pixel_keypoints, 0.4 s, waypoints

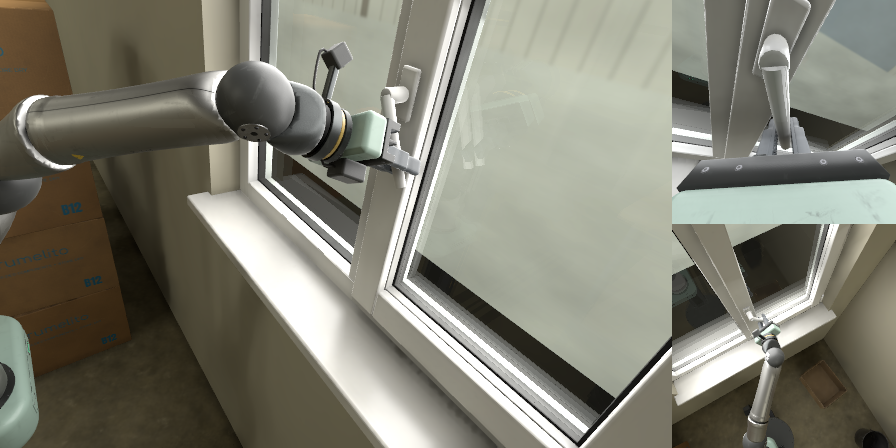R 92 -78 522, 77 20 61, 61 4 -79, 17. Camera 1591, 13 -83 -54

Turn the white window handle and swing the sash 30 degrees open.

R511349444590394397601380419
